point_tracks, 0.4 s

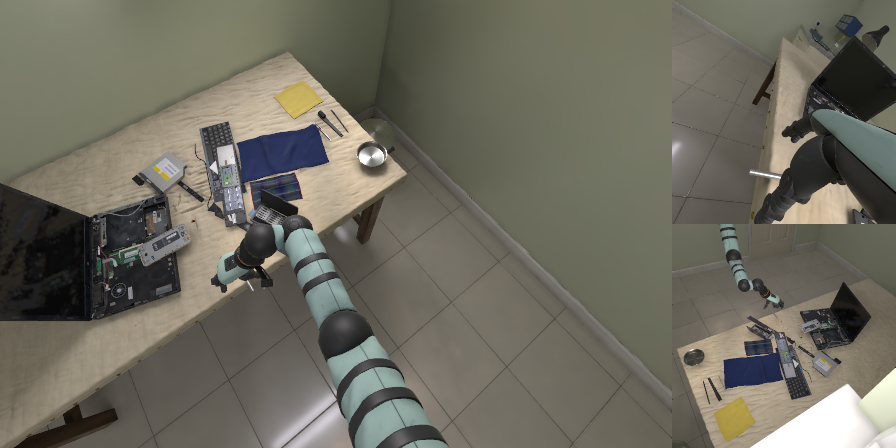R -266 162 760, 0 39 92, -96 27 -11, 96, tips 15 -12 123, 26 104 125, 5 106 125, -11 40 66, -27 37 60. Base. Camera 1576, 0 -38 -93
0: (225.7, 270.3, 0.649)
1: (261.8, 273.6, 0.766)
2: (221.4, 285.7, 0.753)
3: (0.015, -0.012, 0.123)
4: (0.026, 0.104, 0.125)
5: (0.005, 0.106, 0.125)
6: (-0.011, 0.040, 0.066)
7: (-0.027, 0.037, 0.060)
base: (0.000, 0.000, 0.000)

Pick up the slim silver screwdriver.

0: (229.2, 262.3, 0.648)
1: (258.4, 281.9, 0.748)
2: (225.5, 279.6, 0.748)
3: (0.015, 0.005, 0.124)
4: (0.025, 0.092, 0.125)
5: (0.005, 0.090, 0.125)
6: (-0.011, 0.040, 0.067)
7: (-0.027, 0.038, 0.059)
